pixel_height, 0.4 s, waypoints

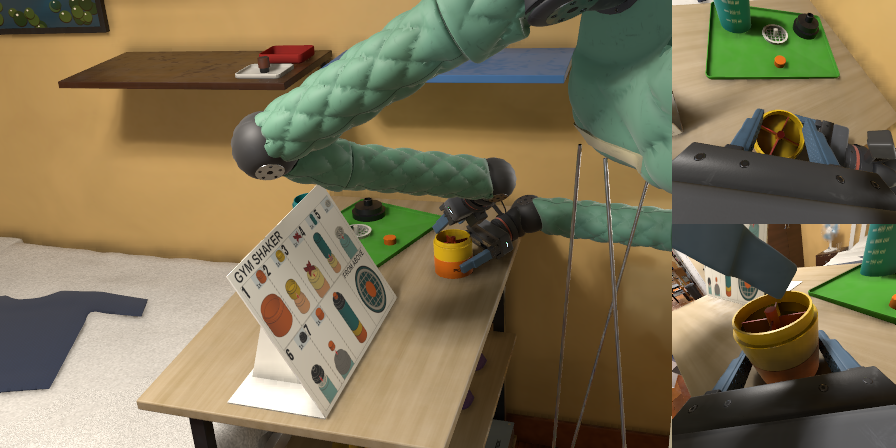R 191 861 1659, -88 29 -37, -39 0 92, 85. L 182 771 1661, -37 70 61, 84 -3 55, 55. Base. Camera 889, -4 41 91, 100 9 0

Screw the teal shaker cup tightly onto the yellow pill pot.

R454258026500500500490 L410211122497453455553 B500500500
